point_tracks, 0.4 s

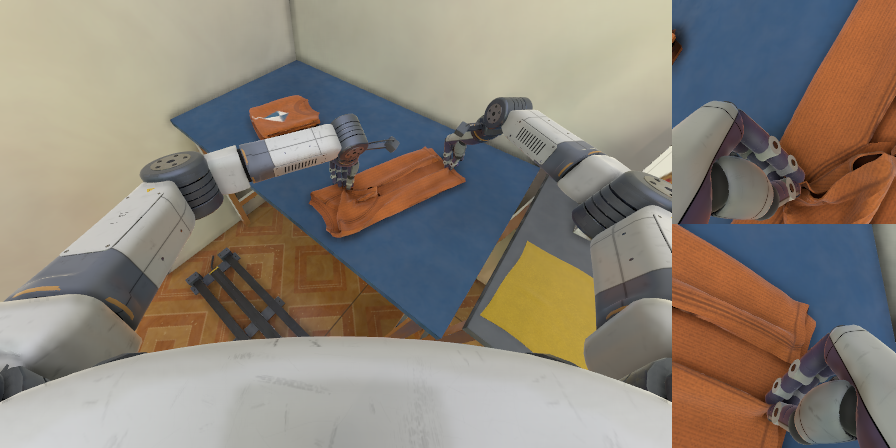R 369 -190 760, 6 70 71, -31 -67 68, 0, tips 14 42 124, 21 52 126, 5 52 126, -13 48 122, -28 50 109. L 39 -120 707, 0 70 71, 2 71 -70, 0, tips 14 -42 124, 23 -49 125, 4 -52 125, -12 -48 122, -28 -49 110. Base. Head 0 57. Camera 564, 0 -54 -84
0: (460.6, 127.7, 0.674)
1: (450.7, 165.8, 0.753)
2: (446.8, 162.7, 0.767)
3: (0.014, 0.042, 0.124)
4: (0.021, 0.052, 0.126)
5: (0.005, 0.052, 0.126)
6: (-0.013, 0.048, 0.122)
7: (-0.028, 0.050, 0.109)
10: (349.5, 146.0, 0.622)
11: (348.1, 185.2, 0.700)
12: (347.7, 181.3, 0.714)
13: (0.014, -0.042, 0.124)
14: (0.023, -0.049, 0.125)
15: (0.004, -0.052, 0.125)
16: (-0.012, -0.048, 0.122)
17: (-0.028, -0.049, 0.110)
base: (0.000, 0.000, 0.000)
head: (0.001, 0.998)

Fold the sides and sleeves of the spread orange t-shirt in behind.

0: (460.8, 127.4, 0.673)
1: (453.4, 167.5, 0.744)
2: (444.6, 160.7, 0.774)
3: (0.015, 0.028, 0.124)
4: (0.021, 0.067, 0.125)
5: (0.004, 0.066, 0.125)
6: (-0.013, 0.064, 0.122)
7: (-0.028, 0.066, 0.110)
10: (349.5, 145.7, 0.621)
11: (348.4, 187.5, 0.691)
12: (347.5, 178.7, 0.722)
13: (0.015, -0.027, 0.124)
14: (0.021, -0.067, 0.125)
15: (0.004, -0.066, 0.125)
16: (-0.013, -0.064, 0.122)
17: (-0.028, -0.067, 0.109)
